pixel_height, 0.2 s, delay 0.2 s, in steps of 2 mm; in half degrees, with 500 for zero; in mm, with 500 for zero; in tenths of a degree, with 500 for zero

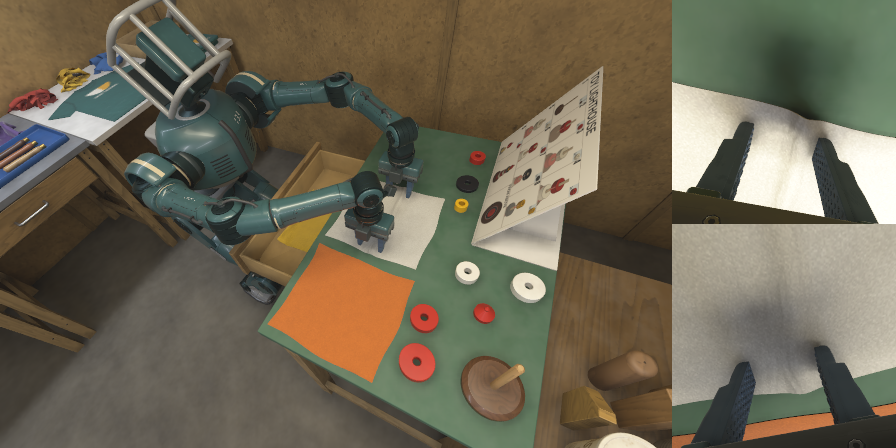R 4 693 451, 0 100 0, 88 0 -47, 48. L 100 693 630, 0 100 1, 89 0 -47, 48. Base. Camera 1506, -10 79 60, 99 13 0

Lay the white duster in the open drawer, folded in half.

R370244405500500500495 L398191405500500500495 B500500500
